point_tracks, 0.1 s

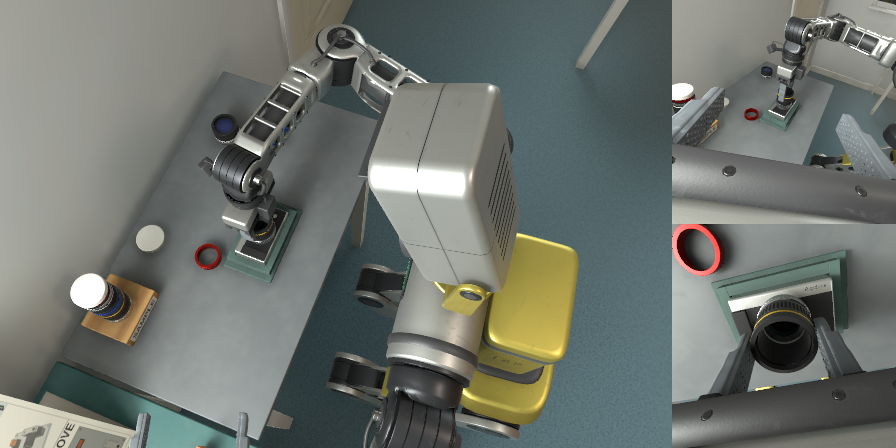R -151 -6 1001, 1 38 92, 36 -86 36, 56. L -176 247 644, -2 -82 57, 100 2 5, 110. Base. Camera 1737, -1 -38 -92
0: (246.1, 192.6, 0.890)
1: (248.0, 237.3, 0.987)
2: (264.3, 203.0, 1.015)
10: (177.4, 536.2, 0.576)
11: (245.5, 423.0, 0.648)
12: (138.9, 423.4, 0.641)
base: (0.000, 0.000, 0.000)

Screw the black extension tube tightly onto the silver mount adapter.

0: (246.6, 193.5, 0.893)
1: (243.1, 231.2, 0.996)
2: (270.2, 210.1, 1.012)
10: (177.4, 536.1, 0.577)
11: (245.4, 423.0, 0.648)
12: (138.9, 423.4, 0.641)
